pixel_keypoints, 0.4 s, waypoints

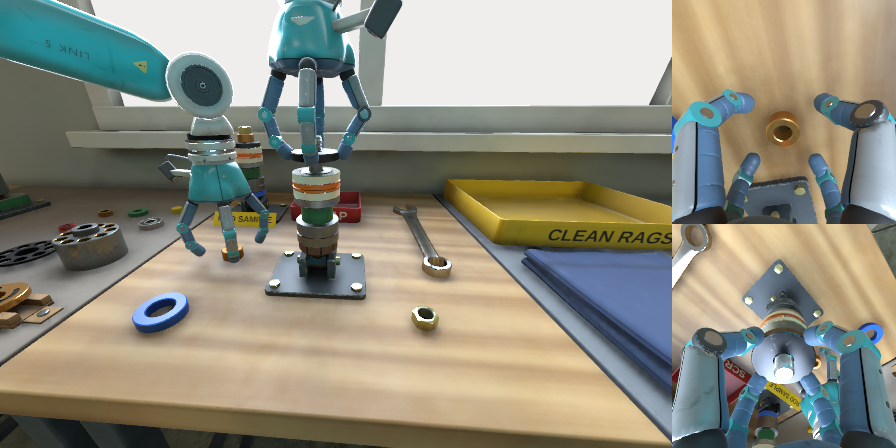R -24 -85 280, -1 91 41, -100 -2 3, 49, tips 0 -32 122, 31 0 123, 0 31 122, -31 0 123. L -168 29 386, 0 92 40, -46 -36 81, 72, tips 0 43 123, 42 0 123, 0 -42 123, -44 0 123. Base. Camera 210, 0 -91 -41

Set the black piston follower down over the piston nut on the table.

R492107349520318378467318377t500526488i463500479m500465481r537500479 L364300383381431413385455381t500500500i500500500m500499500r501500500 B500500500
